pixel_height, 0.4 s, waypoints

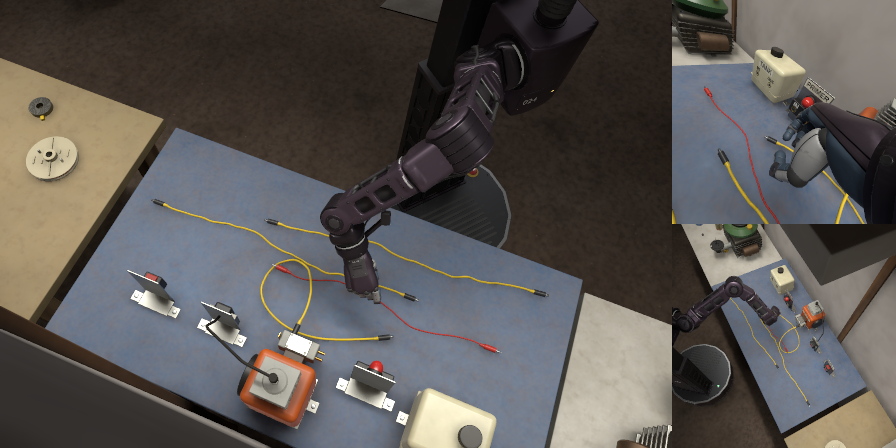R 109 1068 349, 34 94 3, 10 0 -100, 9, tips 14 24 90, 15 54 91, 6 37 62, -8 34 55, -18 33 50. Base. Camera 1197, 2 91 42, 100 -2 0

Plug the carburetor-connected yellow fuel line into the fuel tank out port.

R360335053500500498501t499500500i500500500m500500500r500500500l501500499
